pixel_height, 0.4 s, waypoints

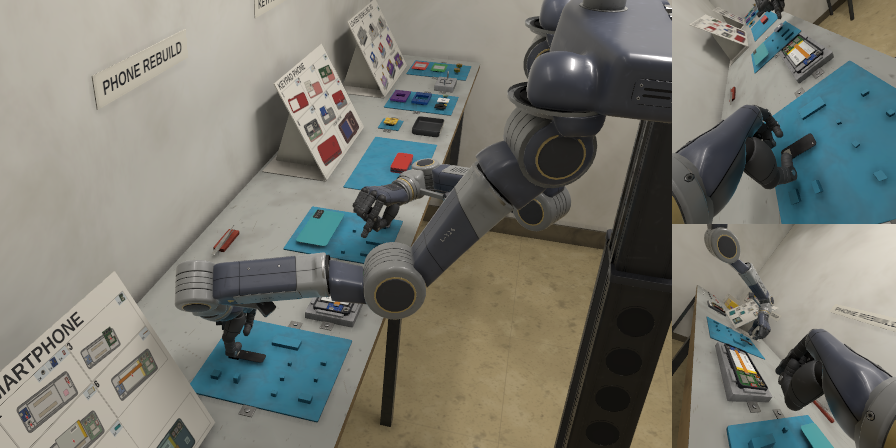R 82 757 1296, -52 67 -53, -47 -74 -48, 0, tips 21 44 80, 18 48 125, 6 44 75, -10 40 66, -22 38 60. L -152 814 983, 1 100 3, -26 3 -97, 15, tips 17 -26 106, 17 -68 107, 6 -44 75, -10 -40 66, -21 -39 59. Base. Camera 849, 1 49 87, 100 -2 0

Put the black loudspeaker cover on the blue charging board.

R364231092t500500500i500500500m500500499r500500500l500500500 L242356004501500500501t500500500i499500500m500500500r500500500l500500500 B500500500
